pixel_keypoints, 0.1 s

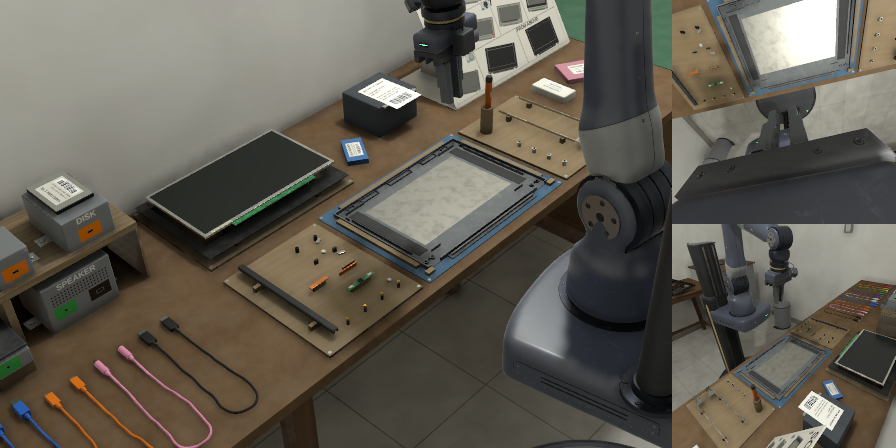R 190 -216 1479, 16 83 53, 67 -49 56, 15. Camera 1816, -7 -79 -60

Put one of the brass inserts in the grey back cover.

R579219494582329493594317491
